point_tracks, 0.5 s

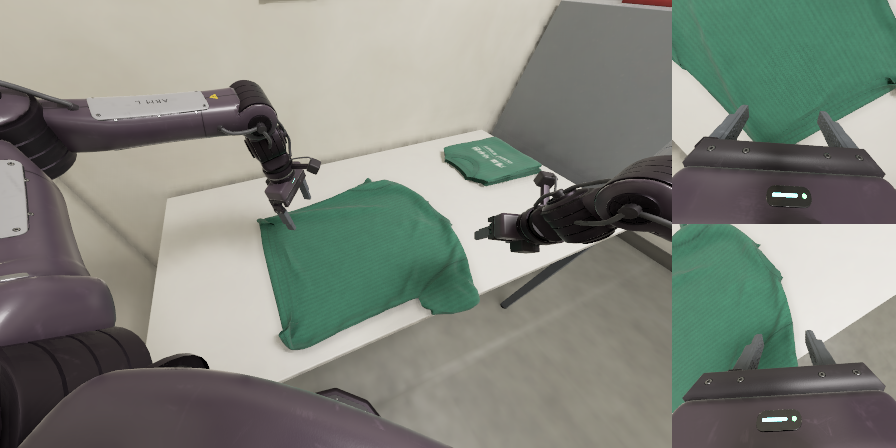R 376 30 548, 7 20 98, 99 10 -9, 60. L -100 -38 627, 20 62 76, -30 78 -56, 100. Base. Head 18 48. Camera 614, 0 -67 -75
0: (532.3, 226.2, 0.431)
1: (475.9, 234.0, 0.551)
2: (511.5, 237.6, 0.544)
10: (281.5, 174.5, 0.536)
11: (289.2, 226.4, 0.593)
12: (306.3, 193.3, 0.660)
base: (0.000, 0.000, 0.000)
head: (0.315, 0.838)

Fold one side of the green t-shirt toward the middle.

0: (532.8, 226.4, 0.431)
1: (476.3, 234.1, 0.552)
2: (511.8, 237.8, 0.545)
10: (282.1, 174.4, 0.536)
11: (289.7, 226.3, 0.593)
12: (306.8, 193.3, 0.660)
base: (0.075, -0.087, 0.267)
